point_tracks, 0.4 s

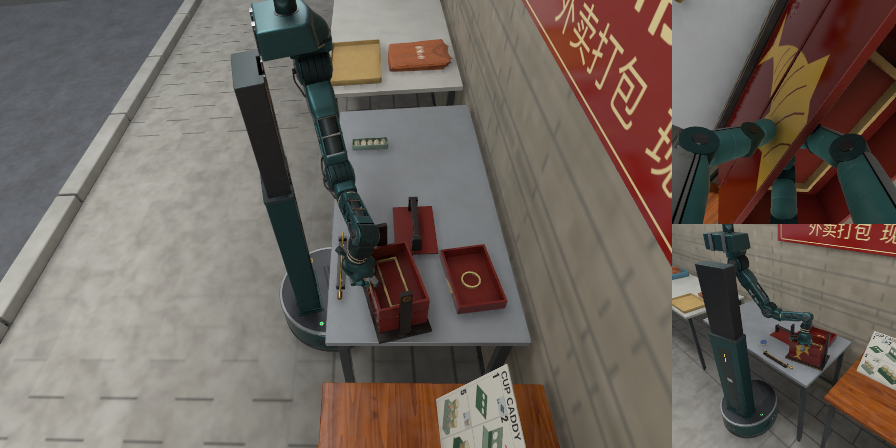R 116 187 1384, 41 54 73, 89 -42 -19, 2, tips 0 -16 151, 5 3 151, -5 3 151. Base. Camera 2121, -10 -65 -75
0: (357.0, 263.4, 1.296)
1: (367.9, 282.1, 1.386)
2: (374.0, 279.5, 1.382)
3: (0.000, -0.016, 0.151)
4: (0.005, 0.003, 0.151)
5: (-0.005, 0.003, 0.151)
base: (0.000, 0.000, 0.000)

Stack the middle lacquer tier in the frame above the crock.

0: (356.5, 264.0, 1.299)
1: (362.3, 285.0, 1.393)
2: (379.3, 277.5, 1.381)
3: (0.000, 0.016, 0.130)
4: (-0.031, -0.018, 0.114)
5: (0.030, -0.018, 0.113)
